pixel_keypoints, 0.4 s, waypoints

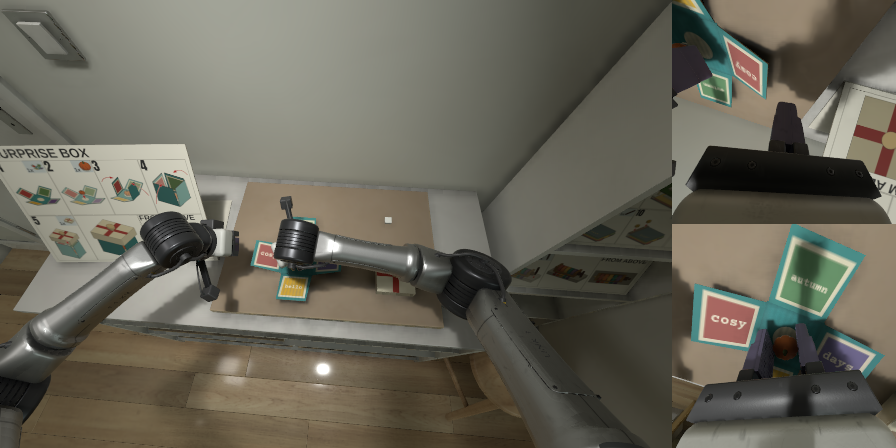R -97 67 653, -15 20 97, 90 -38 21, 30. L -241 51 622, 22 14 97, -98 4 21, 0. Base. Head -4 60. Camera 660, 0 -49 -87

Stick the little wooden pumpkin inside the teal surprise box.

R460533511451547510467536508 L359525500 B500500500 E501500
